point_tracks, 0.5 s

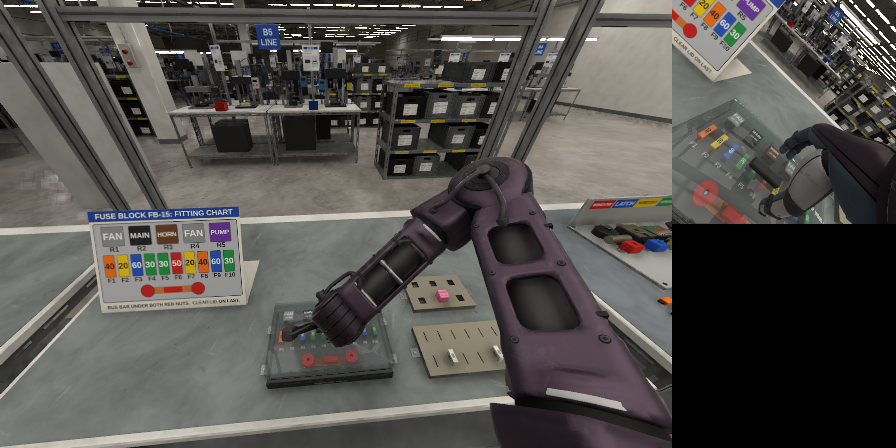R -19 221 501, -1 82 58, -10 -57 81, 56, tips 12 6 105, 20 75 106, 6 75 105, -9 34 51, -18 33 46. Base. Head -14 35. Camera 605, 0 -81 -58
0: (325.8, 286.9, 0.432)
1: (328.0, 338.9, 0.470)
2: (325.4, 306.9, 0.533)
3: (0.012, 0.006, 0.105)
4: (0.020, 0.075, 0.106)
5: (0.006, 0.075, 0.105)
6: (-0.009, 0.034, 0.051)
7: (-0.018, 0.033, 0.046)
base: (0.000, 0.000, 0.000)
head: (-0.251, 0.619)

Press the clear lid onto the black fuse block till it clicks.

0: (325.9, 287.7, 0.400)
1: (328.5, 344.4, 0.437)
2: (325.6, 308.3, 0.502)
3: (0.012, 0.003, 0.105)
4: (0.020, 0.076, 0.105)
5: (0.005, 0.076, 0.105)
6: (-0.009, 0.034, 0.055)
7: (-0.018, 0.033, 0.048)
head: (-0.253, 0.619)
